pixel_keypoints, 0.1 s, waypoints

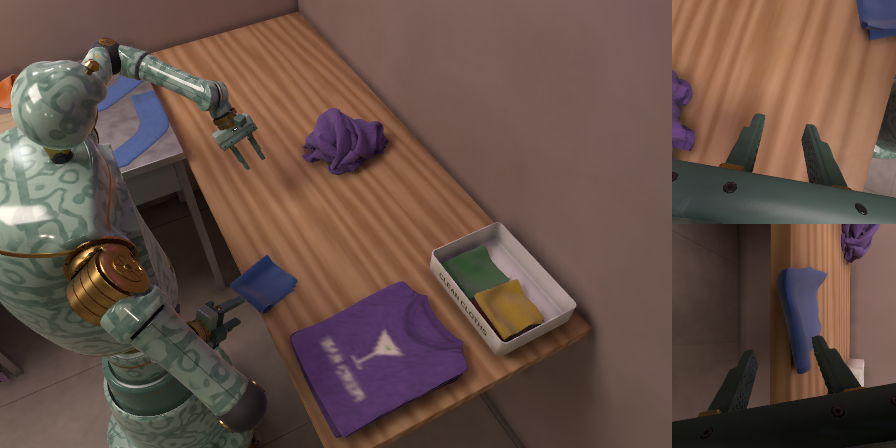R -248 219 1349, 56 -26 79, 23 -86 -45, 58. L -230 -177 1508, 46 76 46, -80 58 -16, 40. Base. Camera 1984, -3 -64 -77

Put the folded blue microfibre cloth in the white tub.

R367664511399650510404615510 L394350500409413500426395500 B500499500
